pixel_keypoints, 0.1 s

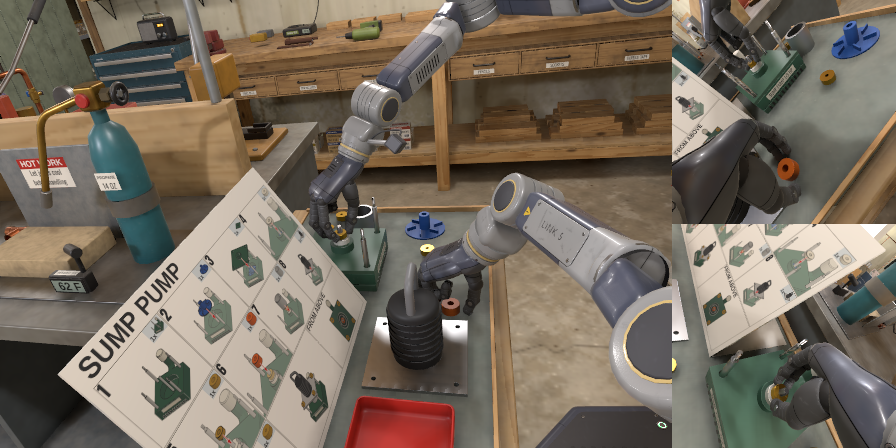R 8 13 897, 15 86 49, -88 34 -32, 18, tips 15 30 124, 24 62 125, 6 65 126, -10 40 62, -21 40 56. L 187 128 785, 15 86 49, 82 17 -54, 40, tips 15 -19 124, 24 -74 125, 6 -74 125, -10 -41 62, -22 -39 57. Base. Camera 546, -15 -86 -49

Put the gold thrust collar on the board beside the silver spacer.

R493417497508502494497509500t501511497i499495499m500493497r500500497l500500498 L611523500630622502597610498t500500500i500500500m500500500r500500501l500500501 B500500500
